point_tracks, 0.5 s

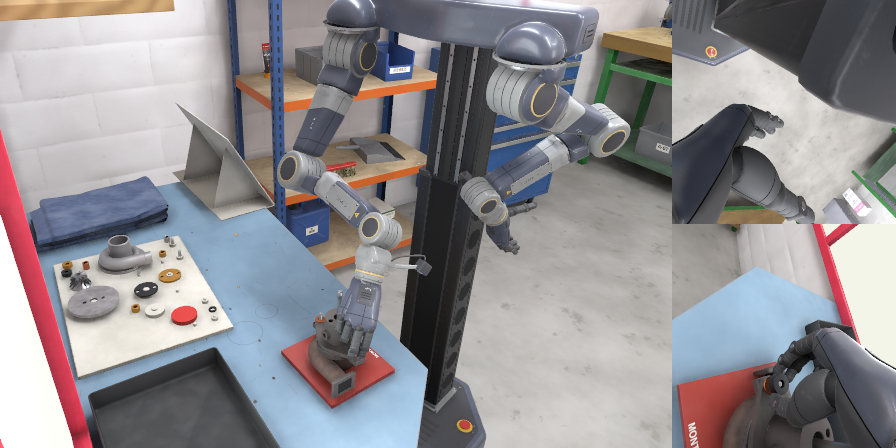R 43 246 1105, -22 82 52, -14 50 -85, 20, tips 14 29 124, 24 64 125, 6 63 125, -10 40 66, -21 39 59. L 468 -1 1380, 89 -7 45, 26 -73 -63, 96, tips 15 12 123, 21 -106 124, 4 -106 125, -13 -107 122, -28 -104 102. Base. Camera 869, 3 -86 -50
0: (371.1, 300.2, 1.043)
1: (357.2, 338.0, 1.122)
2: (355.1, 351.6, 1.089)
3: (0.014, 0.029, 0.124)
4: (0.024, 0.064, 0.125)
5: (0.006, 0.063, 0.125)
6: (-0.010, 0.040, 0.066)
7: (-0.021, 0.039, 0.059)
10: (483.6, 225.9, 1.326)
11: (531.2, 205.1, 1.344)
12: (509.5, 238.9, 1.416)
13: (0.015, 0.012, 0.123)
14: (0.021, -0.106, 0.124)
15: (0.004, -0.106, 0.125)
16: (-0.013, -0.107, 0.122)
17: (-0.028, -0.104, 0.102)
base: (0.000, 0.000, 0.000)

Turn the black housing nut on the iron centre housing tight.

0: (363.2, 306.0, 1.026)
1: (360.5, 343.8, 1.107)
2: (351.0, 345.9, 1.101)
3: (0.018, 0.055, 0.115)
4: (0.022, 0.050, 0.120)
5: (0.006, 0.054, 0.121)
6: (-0.010, 0.040, 0.061)
7: (-0.021, 0.039, 0.054)
10: (484.1, 226.1, 1.326)
11: (531.7, 205.3, 1.343)
12: (510.0, 239.1, 1.416)
